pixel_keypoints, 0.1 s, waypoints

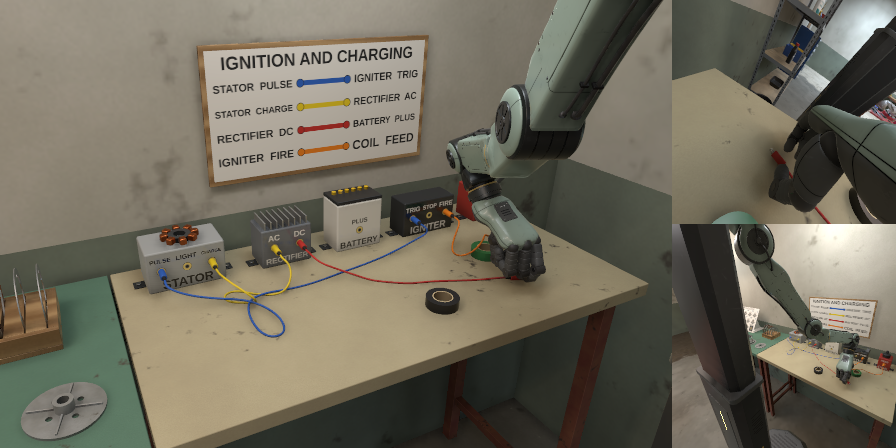R 353 104 1101, 8 90 43, 45 36 -82, 12, tips 23 34 129, 23 79 130, 7 52 89, -13 48 79. Base. Camera 562, 1 -91 -42

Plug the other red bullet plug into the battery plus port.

R678502507667576509681588504t500500500i500500500m500500500r500500500 B500500501
